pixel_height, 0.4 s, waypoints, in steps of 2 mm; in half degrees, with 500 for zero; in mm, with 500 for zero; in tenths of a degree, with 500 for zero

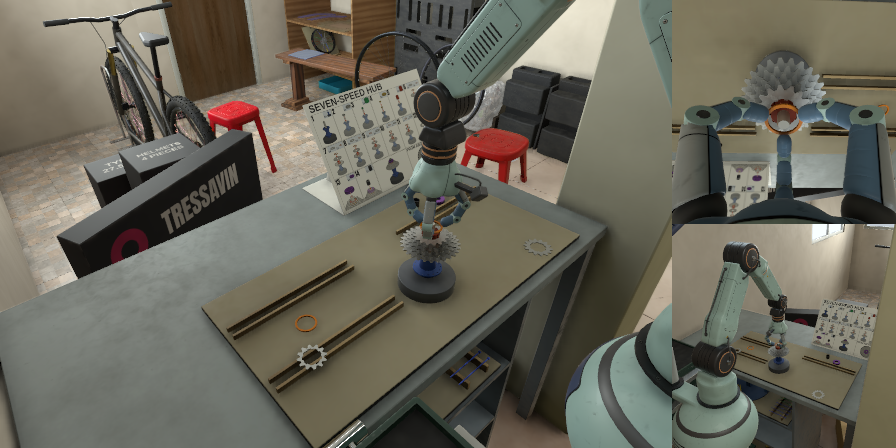R 161 512 696, -1 100 0, -98 -1 -19, 36, tips 0 -27 132, 23 13 132, -22 13 132. Base. Camera 1490, -3 58 81, 100 4 0

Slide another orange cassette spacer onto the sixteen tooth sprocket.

R430228488500500500485t500508496i488495493m510493494
